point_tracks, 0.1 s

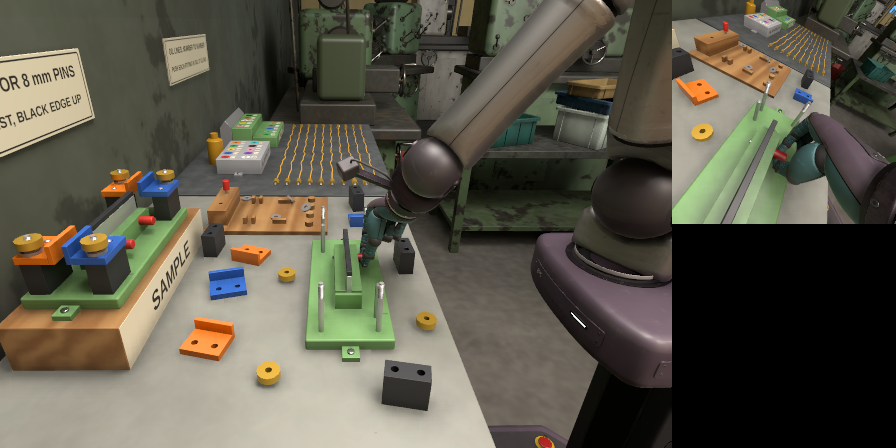R 51 54 720, -27 87 42, -2 -44 90, 4, tips 15 33 124, 16 59 126, 6 45 63, -10 43 56, -22 42 51. Base. Camera 408, 1 -90 -44
0: (386.7, 191.7, 0.670)
1: (364.9, 257.4, 0.709)
2: (363.8, 250.5, 0.731)
3: (0.015, 0.033, 0.124)
4: (0.016, 0.059, 0.126)
5: (0.006, 0.045, 0.063)
6: (-0.010, 0.043, 0.056)
7: (-0.022, 0.042, 0.051)
base: (0.000, 0.000, 0.000)

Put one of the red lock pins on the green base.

0: (386.3, 191.9, 0.670)
1: (364.6, 258.2, 0.708)
2: (363.3, 250.1, 0.733)
3: (0.015, 0.029, 0.124)
4: (0.016, 0.063, 0.126)
